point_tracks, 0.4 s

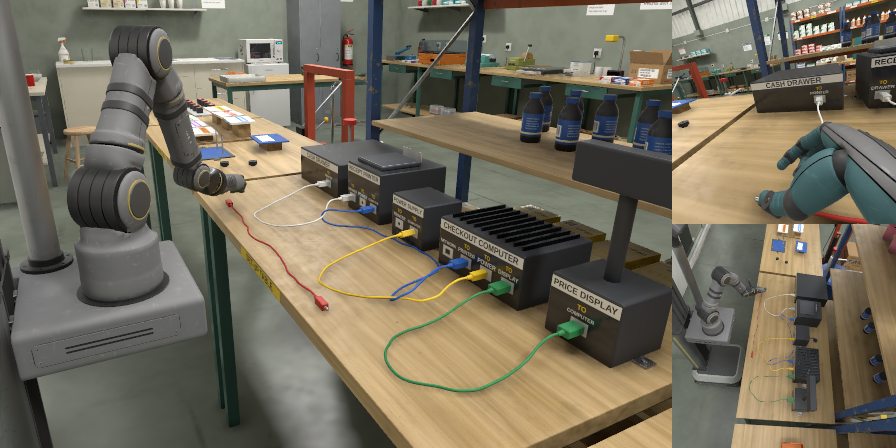R -277 -87 1374, -29 27 92, 93 -16 34, 16, tips 13 19 104, 13 60 105, 5 36 62. Base. Camera 444, 0 -94 -35
0: (233.9, 173.1, 1.264)
1: (221.7, 190.5, 1.368)
2: (235.6, 188.5, 1.380)
3: (0.013, 0.019, 0.104)
4: (0.013, 0.060, 0.105)
5: (0.005, 0.036, 0.062)
base: (0.000, 0.000, 0.000)

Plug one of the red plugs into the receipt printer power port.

0: (235.0, 186.7, 1.276)
1: (224.1, 202.7, 1.381)
2: (235.2, 201.1, 1.391)
3: (0.013, 0.024, 0.104)
4: (0.013, 0.054, 0.105)
5: (0.005, 0.037, 0.063)
